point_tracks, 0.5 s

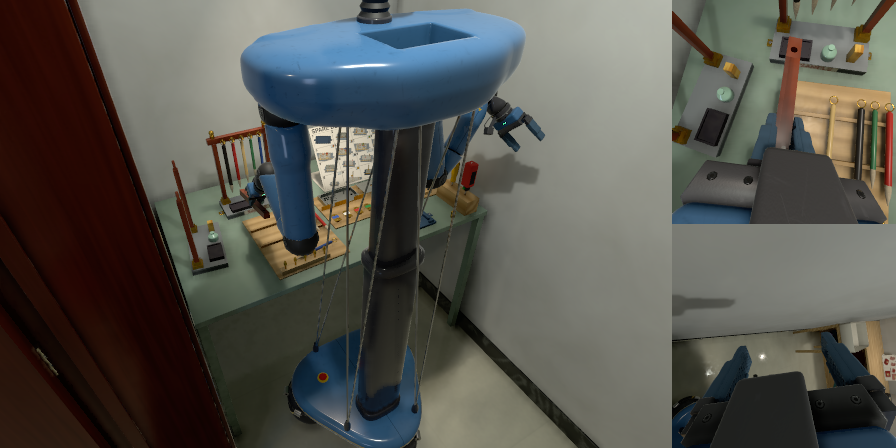R 661 -283 1386, 71 69 15, 37 -18 -91, 94. L -307 -87 1528, -37 37 85, 86 -20 46, 21. Base. Camera 1851, -1 -79 -61
0: (504.3, 115.3, 1.368)
1: (514.1, 146.6, 1.438)
2: (540.7, 134.3, 1.334)
10: (260.9, 186.0, 1.426)
11: (259.2, 199.1, 1.538)
12: (248.8, 201.0, 1.519)
base: (0.000, 0.000, 0.000)

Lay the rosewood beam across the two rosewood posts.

0: (504.4, 115.3, 1.368)
1: (514.2, 146.6, 1.438)
2: (540.8, 134.4, 1.334)
10: (234.2, 165.3, 1.340)
11: (235.5, 181.7, 1.450)
12: (229.7, 181.9, 1.443)
